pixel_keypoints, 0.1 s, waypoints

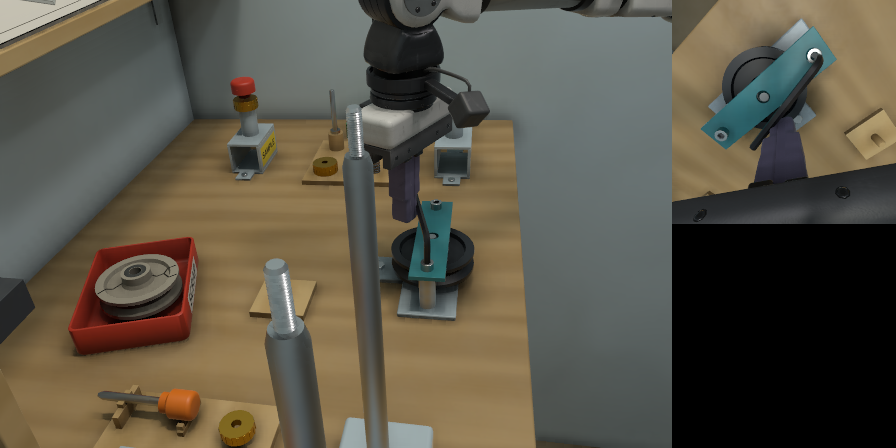R 73 -17 656, 7 86 51, -64 43 -64, 0. Base. Camera 421, -8 -85 -52

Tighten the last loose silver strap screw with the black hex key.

R602309499605463501596475501 B500500499
